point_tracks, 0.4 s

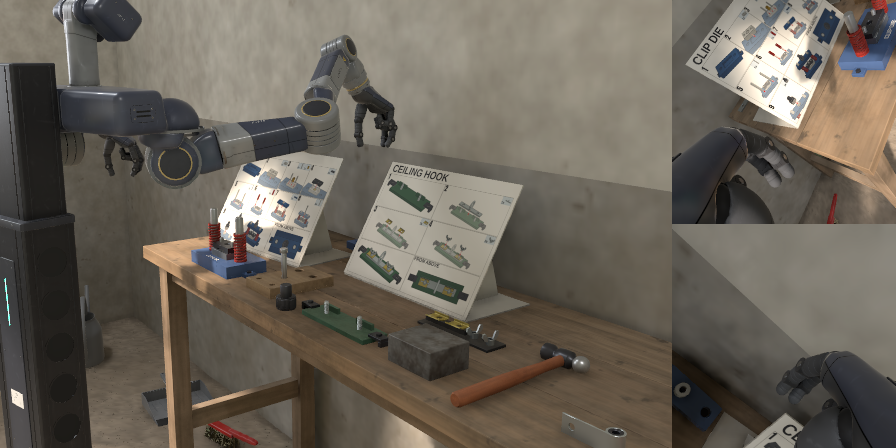R 92 -204 1850, 0 100 10, 82 -6 57, 63, tips 15 8 125, 24 86 125, 6 86 126, -9 40 66, -21 39 60. L -609 -150 2136, 0 97 22, -100 0 -1, 46, tips 15 -16 124, 24 -77 125, 6 -77 125, -10 -40 66, -21 -39 60. Base. Camera 526, 0 -98 -22
0: (372.2, 91.4, 1.839)
1: (358.7, 140.4, 1.827)
2: (385.2, 140.6, 1.874)
3: (0.015, 0.008, 0.125)
4: (0.024, 0.086, 0.125)
5: (0.006, 0.086, 0.126)
6: (-0.009, 0.040, 0.066)
7: (-0.021, 0.039, 0.060)
10: (119.4, 128.3, 2.109)
11: (110.3, 170.4, 2.135)
12: (133.6, 170.4, 2.136)
13: (0.015, -0.016, 0.124)
14: (0.024, -0.077, 0.125)
15: (0.006, -0.077, 0.125)
16: (-0.010, -0.040, 0.066)
17: (-0.021, -0.039, 0.060)
base: (0.000, 0.000, 0.000)

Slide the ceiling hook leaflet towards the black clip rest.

0: (372.0, 91.3, 1.839)
1: (358.5, 140.3, 1.827)
2: (384.9, 140.5, 1.874)
10: (119.1, 128.4, 2.110)
11: (110.1, 170.5, 2.136)
12: (133.4, 170.5, 2.137)
16: (-0.010, -0.040, 0.065)
base: (-0.007, -0.048, -0.005)
